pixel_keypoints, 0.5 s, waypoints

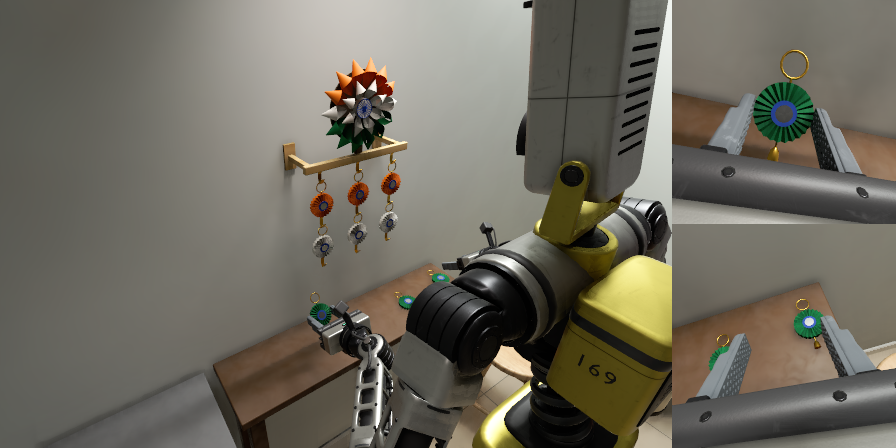R 351 111 1122, -37 14 92, 89 -24 39, 68. L -32 222 935, -54 -16 83, 83 -30 48, 54. Camera 801, -1 -87 -50

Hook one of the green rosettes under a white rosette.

R649552500 L524656517506597491483613495
